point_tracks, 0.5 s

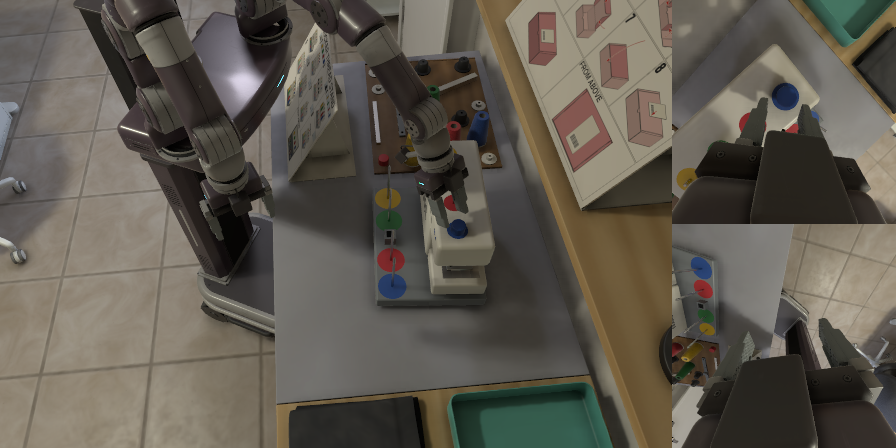R -173 -8 1033, 5 55 83, -89 41 -21, 94. L 240 -21 1137, 34 77 54, -78 55 -31, 45. Base. Camera 1226, -5 -55 -83
0: (229.3, 179.6, 0.933)
1: (270.5, 206.7, 1.045)
2: (214.5, 231.2, 1.021)
10: (437.3, 164.5, 1.073)
11: (439.7, 221.3, 1.127)
12: (462.0, 204.3, 1.147)
base: (0.000, 0.000, 0.000)

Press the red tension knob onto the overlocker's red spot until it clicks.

0: (229.0, 179.1, 0.933)
1: (270.4, 206.3, 1.045)
2: (214.3, 230.8, 1.021)
10: (404.4, 124.7, 1.124)
11: (413.6, 181.4, 1.170)
12: (437.8, 165.5, 1.180)
